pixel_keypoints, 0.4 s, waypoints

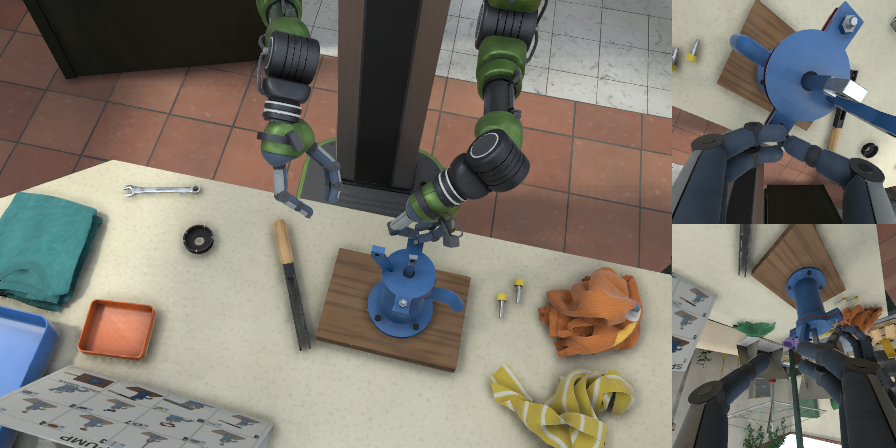R -30 -38 1091, 43 82 37, 79 -54 29, 30, tips 0 -24 146, 12 22 146, -12 23 147. L 143 21 1174, -16 49 86, -96 12 -25, 0, tips 0 9 129, 12 -6 130, -12 -7 131. Camera 1277, 1 -46 -89

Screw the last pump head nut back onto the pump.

R449371500470475500492453499t500500499i500500500m500500500 L597471508573522507583520507t500496498i500503499m500503498
